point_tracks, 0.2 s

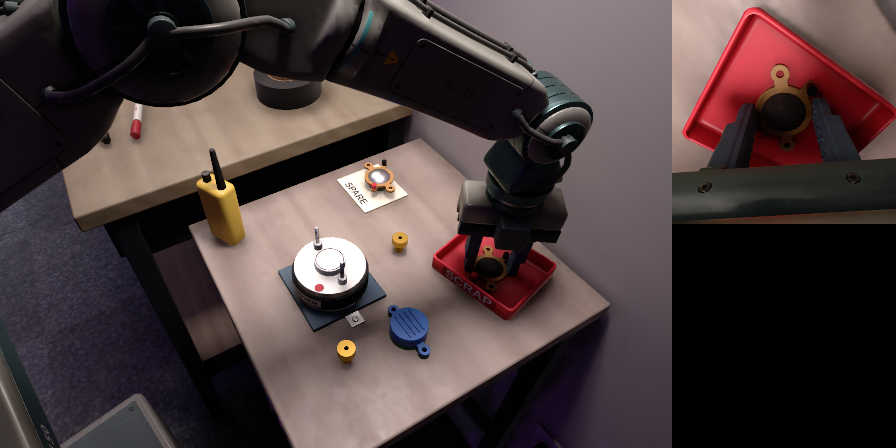R 202 51 626, 2 68 73, 99 9 -11, 44. Base. Camera 511, -2 -69 -73
0: (513.2, 195.2, 0.538)
1: (465.2, 259.8, 0.629)
2: (515.5, 264.7, 0.622)
base: (0.000, 0.000, 0.000)

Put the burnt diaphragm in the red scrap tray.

0: (513.2, 195.3, 0.538)
1: (460.6, 259.4, 0.630)
2: (520.3, 265.2, 0.621)
